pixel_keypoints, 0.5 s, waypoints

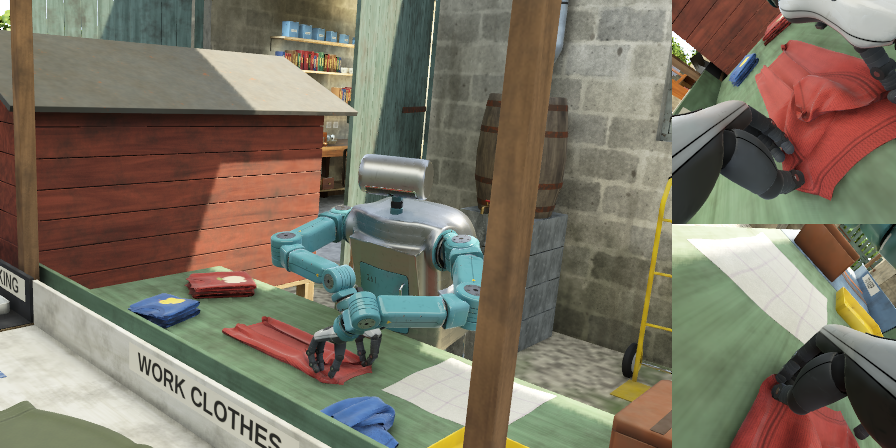R 77 353 1767, -7 98 21, 69 20 -70, 0, tips 13 42 122, 17 54 125, 4 53 124. L -25 354 1663, -12 96 25, 72 26 -64, 23, tips 15 -28 124, 21 -66 125, 4 -66 125. Base. Camera 718, 6 -98 -20

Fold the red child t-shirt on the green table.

R532637500526701500531704500t506520491i503482492m501494497 L495654501498730498480715505t500510500i500490500m500489500 B500500500
